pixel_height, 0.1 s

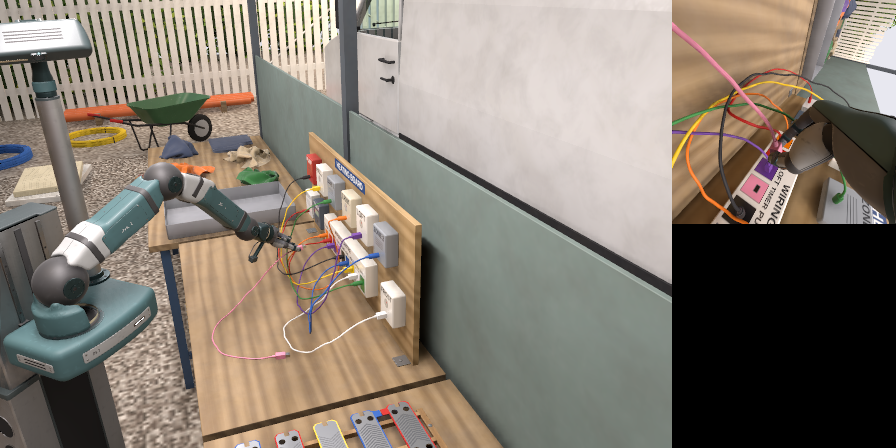R -169 817 1677, 83 53 17, -27 13 95, 4, tips 16 33 125, 16 59 126, 7 45 63. Base. Camera 964, -2 40 92, 100 4 0

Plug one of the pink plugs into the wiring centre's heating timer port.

R306244149500503499496t501514496i502486494m500499500 B500500500
